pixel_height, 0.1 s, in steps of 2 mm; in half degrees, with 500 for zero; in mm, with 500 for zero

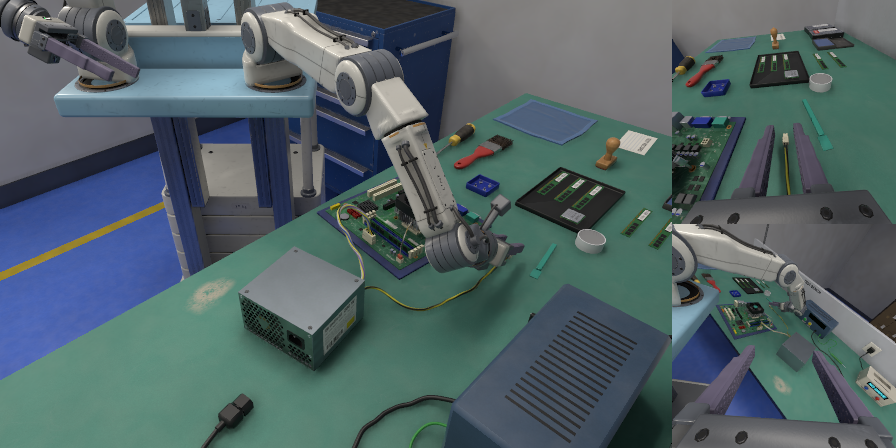R -350 276 773, 88 44 -19, -6 -30 -95, 80. L 331 598 725, 64 47 61, 69 0 -72, 25. Camera 1491, 0 60 80, 100 1 0

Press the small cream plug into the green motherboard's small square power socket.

R118070607 L509243445500500500500
